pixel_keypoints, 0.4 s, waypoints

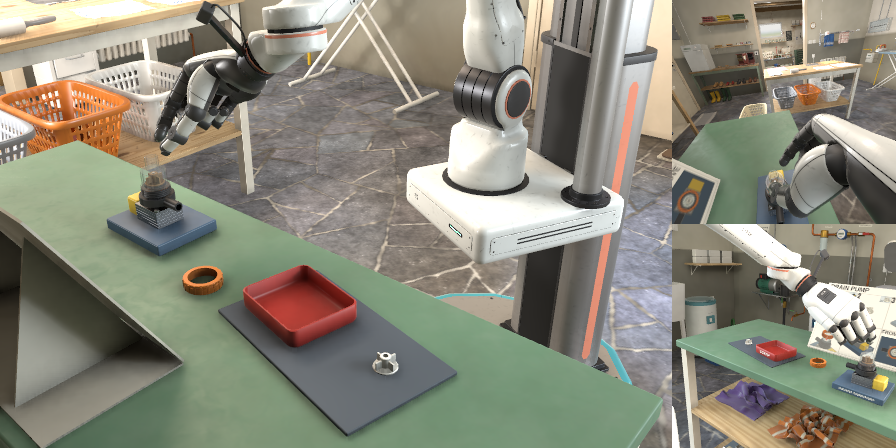R -271 -139 1131, -58 79 17, -37 -45 81, 17, tips 22 39 176, 22 93 177, 9 62 104, -14 57 93, -30 56 84. Camera 1355, -2 -88 -47

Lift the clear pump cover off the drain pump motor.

R364307516323403515321389518t500498501i499503501m500500500r500500501l500500500
